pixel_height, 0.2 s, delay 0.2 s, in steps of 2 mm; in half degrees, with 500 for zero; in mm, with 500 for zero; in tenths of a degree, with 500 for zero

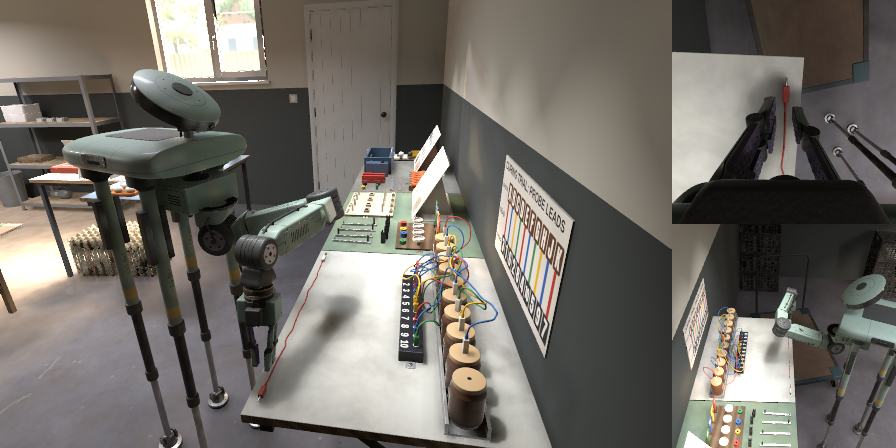R -183 596 692, -2 99 -17, -99 0 15, 20. Base. Camera 1501, -1 38 93, 100 3 0

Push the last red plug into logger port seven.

R261360450501503499500 B500500500
